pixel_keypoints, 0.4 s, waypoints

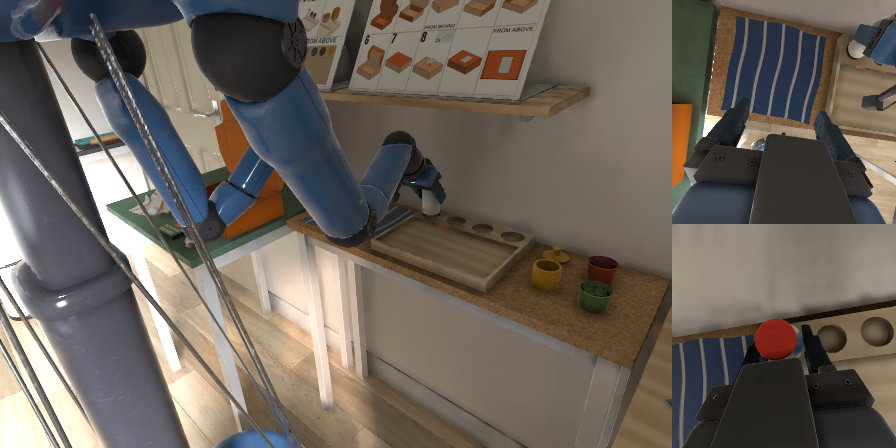R 261 -79 1122, 52 45 73, 71 25 -66, 49. L -4 -129 1078, 43 59 69, 70 26 -66, 94. Base. Camera 526, -8 -90 -44

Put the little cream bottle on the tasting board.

R578426504584457501603464507 L476376500 B500500500
